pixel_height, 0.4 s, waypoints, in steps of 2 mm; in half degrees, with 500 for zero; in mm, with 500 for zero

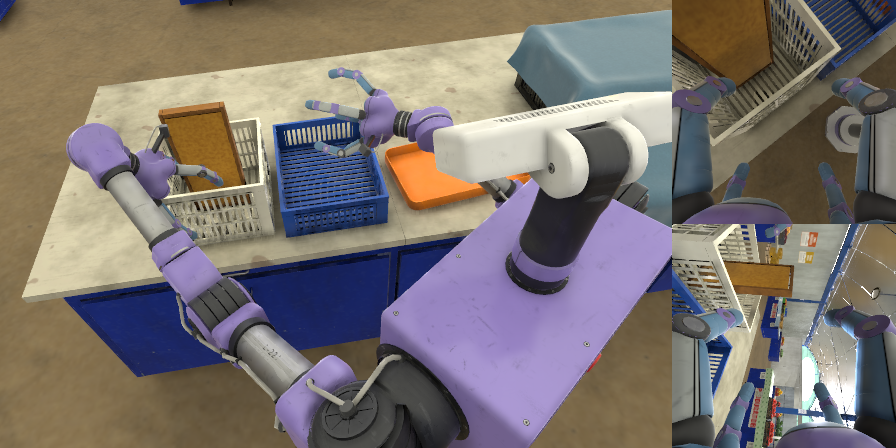R -55 655 949, -90 6 43, 24 -75 61, 153, tips 0 -87 179, 86 0 180, 0 86 180, -86 0 180. L -411 760 766, 26 89 36, 91 -35 21, 176, tips 0 97 179, 98 0 179, 0 -98 179, -98 0 179. Camera 1854, -4 75 66, 100 5 0

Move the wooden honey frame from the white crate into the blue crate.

R295108604489492494476t500512499i488500499m500487499r513500499 L167227529520508485492t500497500i495500500m500505500r505500500
